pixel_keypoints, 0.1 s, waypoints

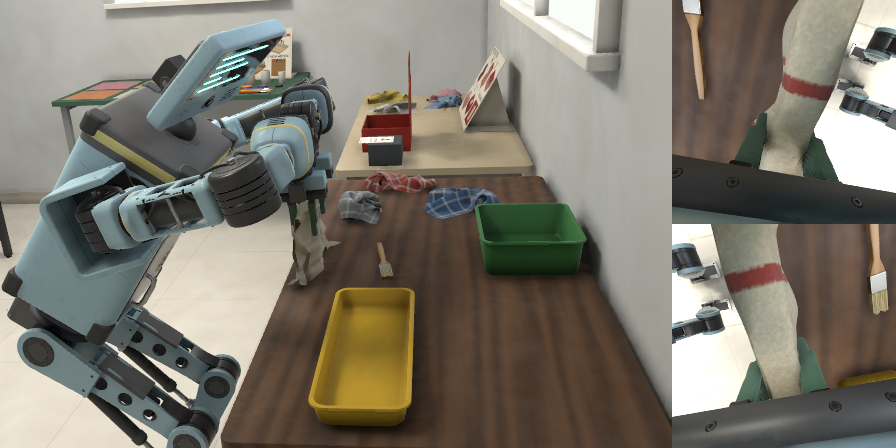R -63 13 1490, 13 93 35, 99 -10 -11, 25. L -52 -35 1608, 13 93 34, -99 10 11, 33. Base. Camera 645, -6 -93 -35

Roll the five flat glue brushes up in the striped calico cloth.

R463434502462515501480513502 L470407503468483502488481503 B500500500
